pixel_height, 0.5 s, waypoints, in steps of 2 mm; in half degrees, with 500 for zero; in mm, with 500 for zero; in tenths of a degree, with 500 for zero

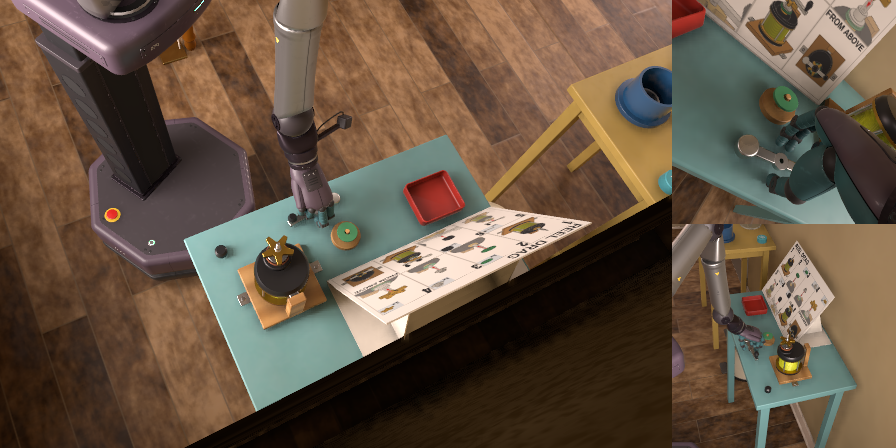R 90 1076 452, 0 100 0, 44 0 -90, 36, tips 15 21 125, 23 73 126, 6 73 125, -10 41 64, -21 39 57. Base. Camera 1891, 11 93 36, 99 -12 0

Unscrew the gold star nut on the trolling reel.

R315206409500500500502t500498500i500500500m500500500r500500502l500500502 B500500500
